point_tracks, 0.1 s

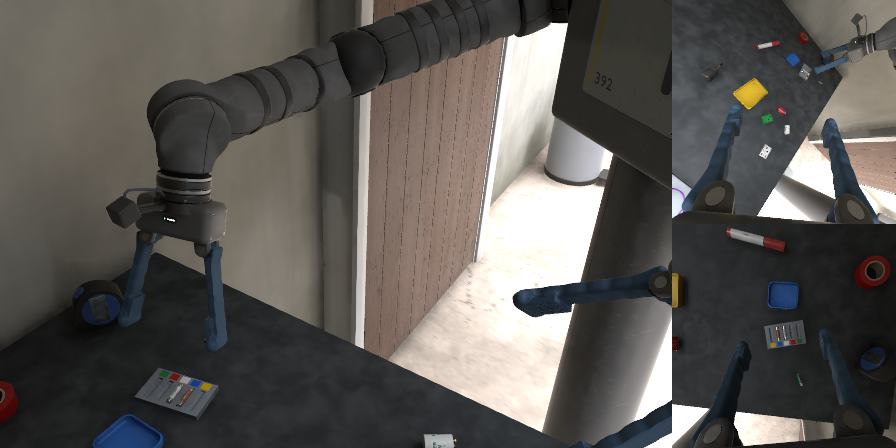R -202 125 799, -13 97 22, -93 -20 30, 109. L 166 123 511, -68 41 60, 3 -81 59, 124. Camera 647, 0 -84 -54
0: (179.0, 231.1, 0.772)
1: (217.2, 337.8, 0.780)
2: (127.6, 312.2, 0.818)
10: (700.5, 331.6, 0.438)
11: (531.4, 299.4, 0.553)
12: (560.9, 473.9, 0.468)

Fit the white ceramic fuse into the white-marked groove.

0: (180.4, 224.0, 0.772)
1: (223.9, 331.9, 0.777)
2: (125.4, 304.8, 0.820)
10: (700.0, 331.3, 0.439)
11: (531.0, 299.4, 0.553)
12: (560.7, 473.7, 0.468)
